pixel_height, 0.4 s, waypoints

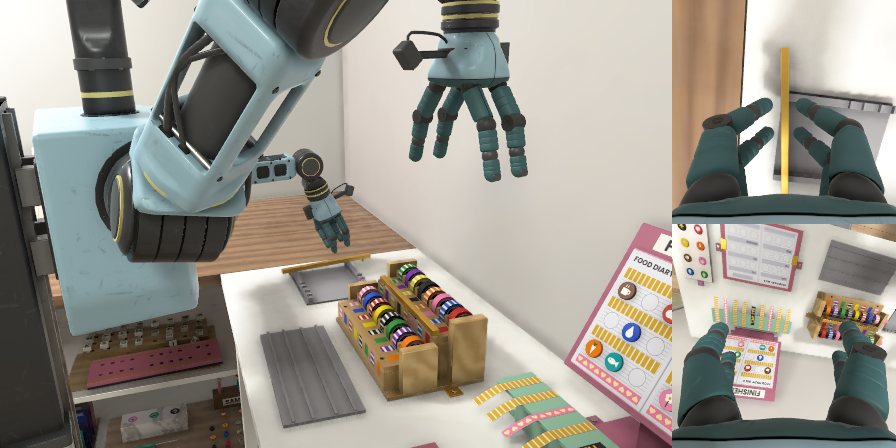R 141 115 605, 0 100 0, -47 0 88, 112, tips 19 -66 131, 19 66 131, -19 66 131, -19 -66 131. L -11 457 1294, 30 95 12, 39 0 -92, 23, tips 19 20 131, 19 -20 131, -19 -20 131, -19 19 131. Base. Camera 532, -1 30 95, 100 3 0

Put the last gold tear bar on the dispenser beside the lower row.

R463156416 L326255043486500534501t500500500i500500500m500500500r500500500
